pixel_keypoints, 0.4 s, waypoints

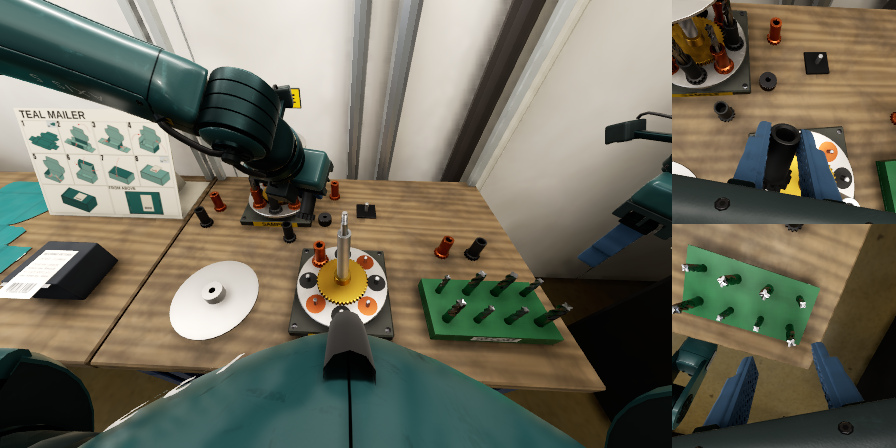R 380 34 318, 0 69 72, 88 -34 33, 50. L -47 -61 406, 19 17 97, 95 22 -22, 25. Base. Camera 486, 0 -69 -72

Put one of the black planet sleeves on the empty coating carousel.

R859429499752549500776521499 L397460514467481455461472458 B500500500
